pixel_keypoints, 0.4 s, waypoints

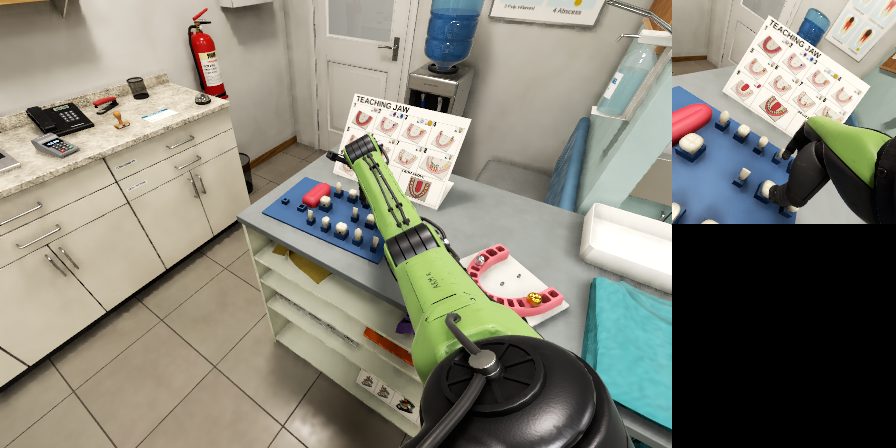R 94 -84 893, -4 72 70, 53 -58 62, 26, tips 15 18 124, 15 75 125, 6 43 75, -10 40 66. Base. Head -42 42. Camera 664, 0 -74 -67

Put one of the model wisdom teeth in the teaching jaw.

R540441560531493559537482551t500500500i500500500m500500500r500499499 B500500500
